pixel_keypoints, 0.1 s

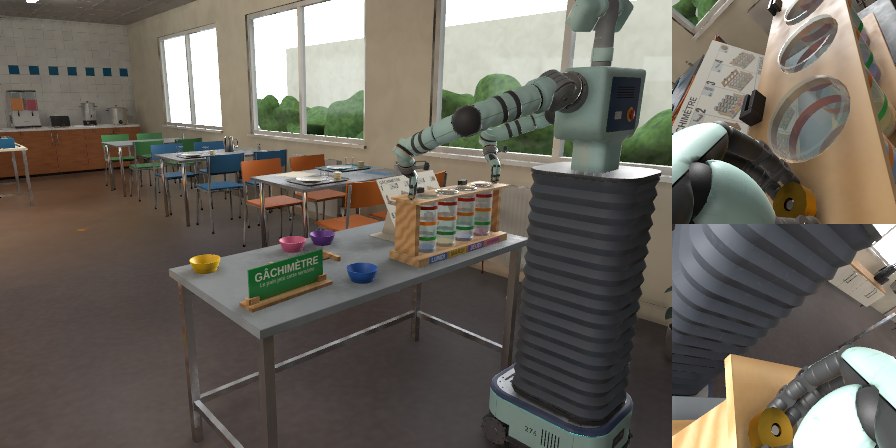R 692 -192 2161, 1 97 25, -6 25 -97, 23, tips 12 20 105, 18 56 105, 4 56 105. L 282 -105 1837, 1 97 24, -30 23 -92, 22, tips 14 -23 104, 18 -57 105, 3 -57 105. Base. Camera 621, -1 -97 -25

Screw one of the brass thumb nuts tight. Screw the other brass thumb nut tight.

R658392500657432496655434504t503508498i500495499m500500500 L575408500571457506576456495t498485496i499509498m501504499 B500500500
